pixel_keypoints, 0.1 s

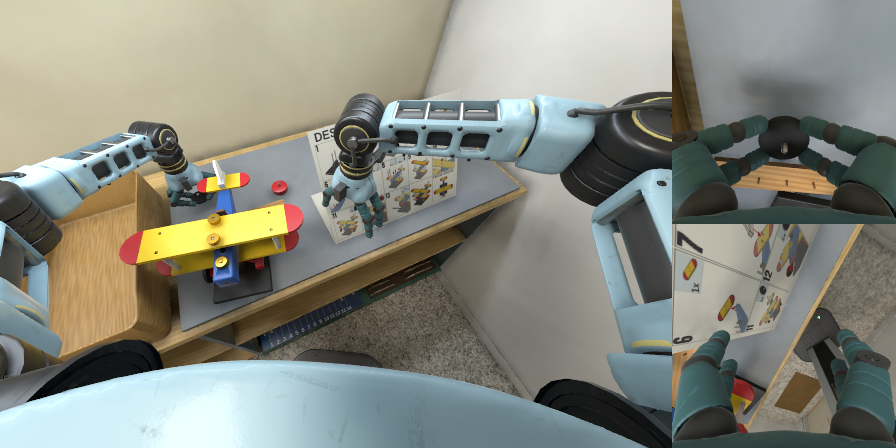R 36 -28 538, 0 54 84, 76 55 -35, 112, tips 18 -65 131, 19 64 131, -19 63 131, -19 -64 132. L -403 -73 713, 1 54 84, 85 -45 28, 26, tips 19 21 108, 19 -21 109, -19 -22 109, -19 22 109. Base. Head 5 57. Camera 602, 0 -54 -84

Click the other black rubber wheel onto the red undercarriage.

R518424500494459498537504502t500498500i500502500m500502500r500498500 L344419500372459497361465503t500491495i500517488m500518487r500481486 B500500500
